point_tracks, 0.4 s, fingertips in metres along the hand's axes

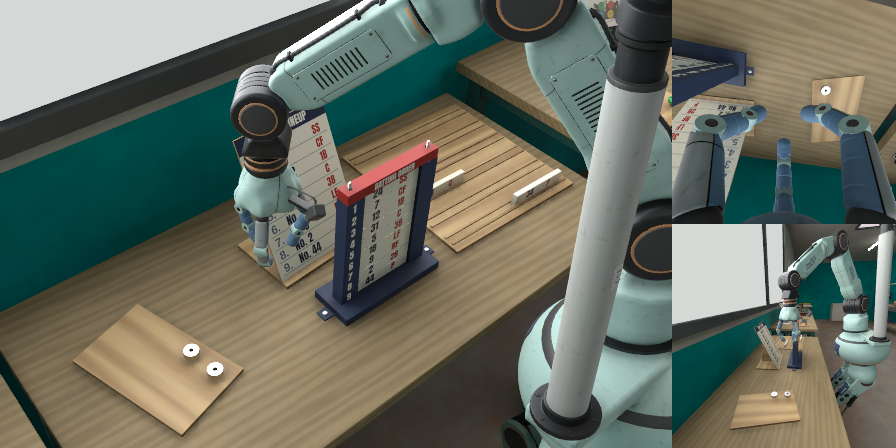R -96 29 1128, -1 73 68, -94 23 -26, 45, tips 0 -31 146, 26 15 146, -27 15 146. Base. Camera 1036, 3 -72 -69
0: (266.5, 181.0, 1.046)
1: (291.5, 237.2, 1.137)
2: (249.7, 247.7, 1.120)
3 thumb: (0.000, -0.031, 0.146)
4 index: (0.026, 0.015, 0.146)
5 middle: (-0.027, 0.015, 0.146)
base: (0.000, 0.000, 0.000)

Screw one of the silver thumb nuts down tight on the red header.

0: (231.5, 243.2, 1.072)
1: (252.5, 285.8, 1.174)
2: (221.0, 312.2, 1.134)
3 thumb: (0.000, -0.032, 0.146)
4 index: (0.028, 0.017, 0.146)
5 middle: (-0.028, 0.016, 0.146)
